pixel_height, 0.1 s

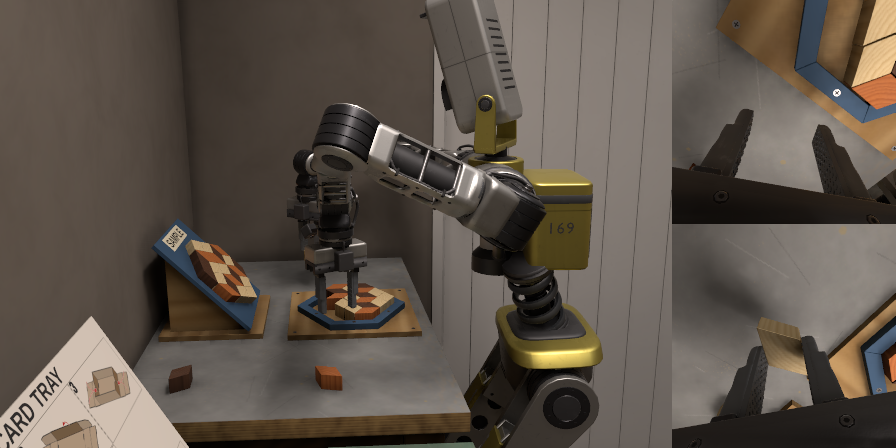R -72 438 1640, -1 100 0, 82 1 -58, 32. L -8 455 1268, 0 100 -1, 90 0 44, 54. Base. Camera 538, -1 23 97, 100 2 0

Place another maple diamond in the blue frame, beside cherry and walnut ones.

R313250101499496499497 L334312082500505500500
